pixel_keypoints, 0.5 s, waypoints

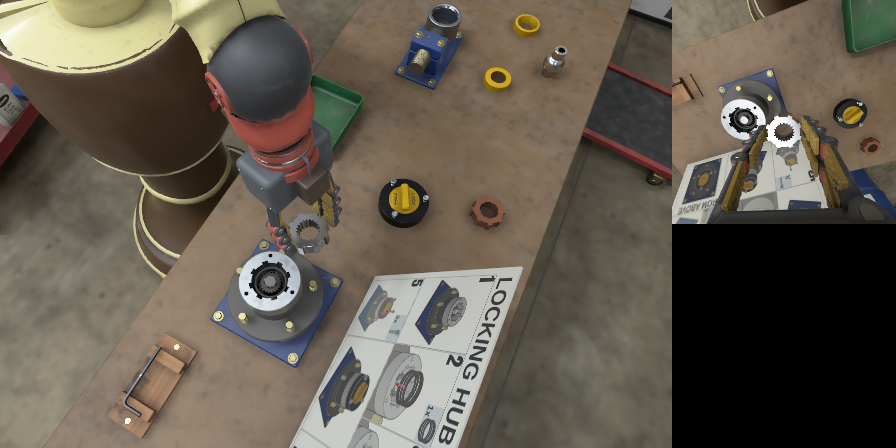R -40 3 603, 7 46 89, 68 -67 29, 55. Camera 726, 1 -40 -91

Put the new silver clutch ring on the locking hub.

R413513468408589481448545476
